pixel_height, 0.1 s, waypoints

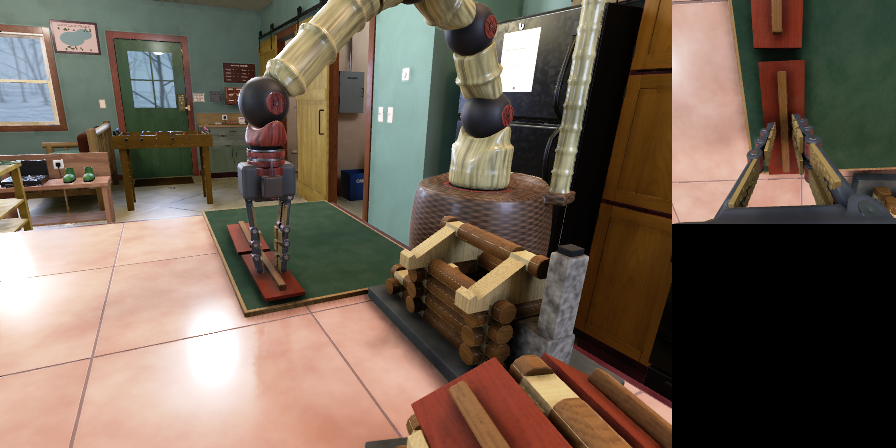R -118 284 681, 0 100 0, 92 0 40, 26. Camera 331, 0 30 95, 100 -1 0

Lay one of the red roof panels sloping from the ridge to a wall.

R269261043500500500474
